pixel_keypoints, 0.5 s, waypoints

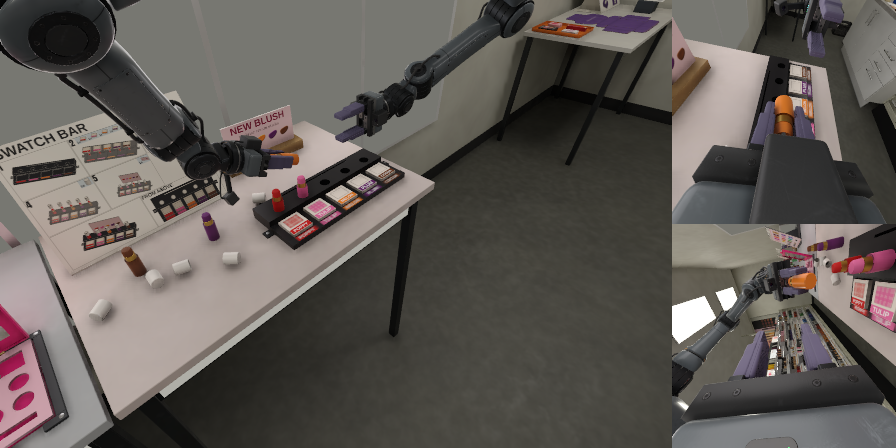R 14 -232 830, -73 48 -49, 5 74 67, 46. L -125 -152 815, 68 -11 73, 68 46 -57, 26. Base. Camera 598, -4 -74 -67

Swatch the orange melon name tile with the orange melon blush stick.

R541332514508337515508374515 L444402524488375496483370478 B500500500
